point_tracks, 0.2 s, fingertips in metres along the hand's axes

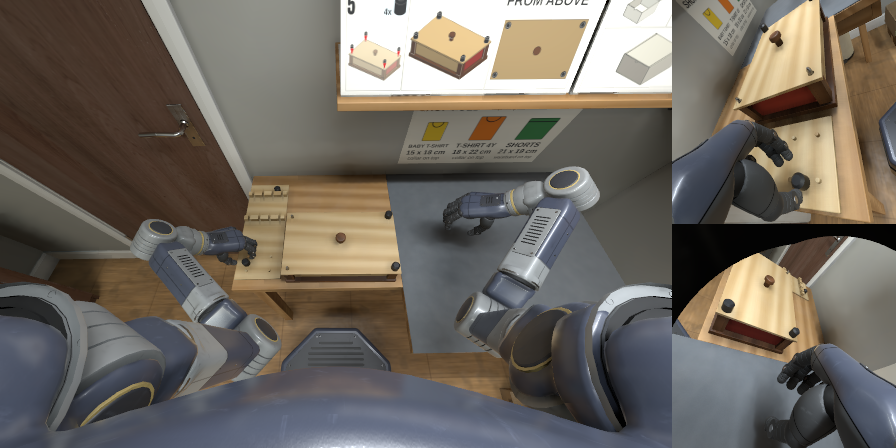R 337 12 657, 0 50 87, -92 -33 19, 42, tips 15 18 124, 21 75 126, 4 76 126, -13 76 122, -27 78 110. L -275 99 711, 1 50 87, -87 43 -24, 35, tips 15 -22 125, 24 -72 126, 7 -72 126, -10 -40 66, -22 -39 59. Base. Head 0 60. Camera 724, 0 -50 -87
0: (482.8, 202.0, 0.553)
1: (471.3, 231.3, 0.651)
2: (447.7, 223.6, 0.663)
3 thumb: (0.015, 0.018, 0.124)
4 index: (0.021, 0.075, 0.126)
5 middle: (0.004, 0.076, 0.126)
6 ring: (-0.013, 0.076, 0.122)
7 little: (-0.027, 0.078, 0.110)
10: (224.8, 238.6, 0.607)
11: (231.9, 261.2, 0.705)
12: (250.1, 252.4, 0.718)
13 thumb: (0.015, -0.022, 0.125)
14 index: (0.024, -0.072, 0.126)
15 middle: (0.007, -0.072, 0.126)
16 ring: (-0.010, -0.040, 0.066)
17 little: (-0.022, -0.039, 0.059)
base: (0.000, 0.000, 0.000)
head: (0.001, 1.048)

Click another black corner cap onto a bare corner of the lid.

0: (482.8, 202.0, 0.553)
1: (471.2, 231.3, 0.651)
2: (447.7, 223.5, 0.663)
5 middle: (0.004, 0.075, 0.126)
6 ring: (-0.013, 0.075, 0.122)
10: (224.9, 239.9, 0.614)
11: (231.9, 262.0, 0.711)
12: (250.0, 253.4, 0.724)
15 middle: (0.007, -0.073, 0.125)
17 little: (-0.021, -0.039, 0.059)
